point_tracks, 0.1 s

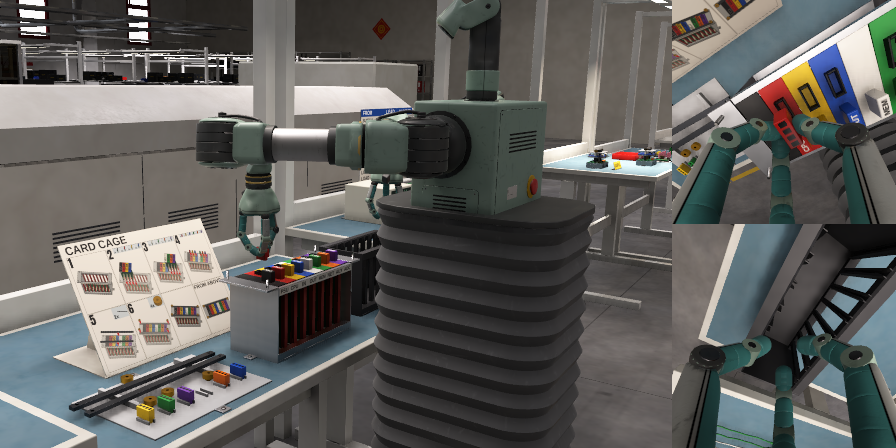R 140 -29 2073, -3 98 19, -82 -13 56, 30, tips 0 -23 147, 20 12 146, -20 11 147. L -175 62 1678, 0 97 23, 57 -19 80, 7, tips 0 17 146, 6 -7 143, -5 -7 144. Base. Camera 627, 2 -98 -20
0: (385.7, 171.0, 2.050)
1: (391.5, 213.9, 2.059)
2: (376.5, 211.7, 2.087)
3: (0.000, -0.023, 0.147)
4: (0.020, 0.012, 0.146)
5: (-0.020, 0.011, 0.147)
10: (258.0, 198.9, 1.651)
11: (263.3, 248.5, 1.689)
12: (255.6, 251.0, 1.667)
13: (0.000, 0.017, 0.146)
14: (0.006, -0.007, 0.143)
15: (-0.005, -0.007, 0.144)
base: (0.000, 0.000, 0.000)

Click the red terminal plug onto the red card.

0: (385.8, 171.1, 2.050)
1: (391.5, 214.0, 2.060)
2: (376.5, 211.7, 2.088)
4: (0.019, 0.012, 0.146)
10: (258.0, 200.5, 1.651)
11: (263.9, 249.9, 1.691)
12: (255.0, 252.8, 1.666)
13: (0.000, -0.007, 0.133)
14: (-0.014, 0.009, 0.127)
15: (0.016, 0.009, 0.125)
